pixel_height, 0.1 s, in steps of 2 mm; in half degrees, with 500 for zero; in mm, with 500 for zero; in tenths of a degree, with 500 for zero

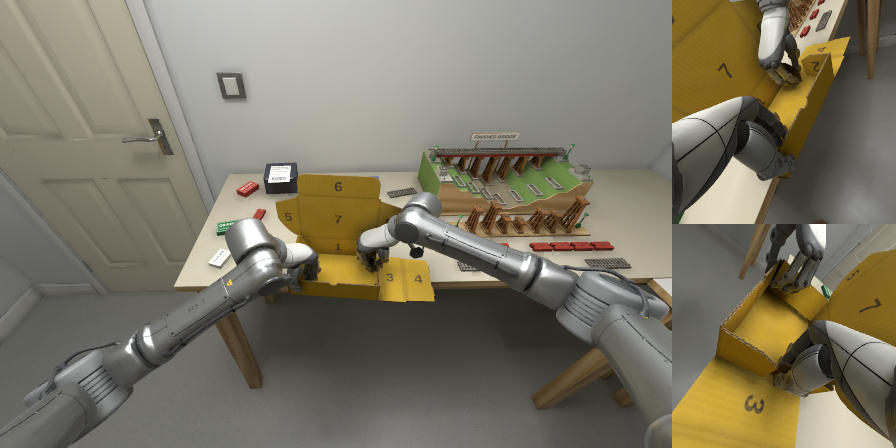R 101 611 514, 8 100 6, -97 7 21, 0, tips 17 40 134, 23 54 134, 6 54 135, -11 53 131. L -82 584 435, -2 100 -4, -65 -5 -76, 20, tips 16 -34 133, 25 -67 134, 7 -73 134, -11 -83 132. Base. Camera 1480, 0 66 75, 100 0 0

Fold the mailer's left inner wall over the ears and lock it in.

R372268429499500499500t503526489i499487495m500494497r500498498 L303283447500500500503t499502501i500497501m500499501r500501500 B500500500
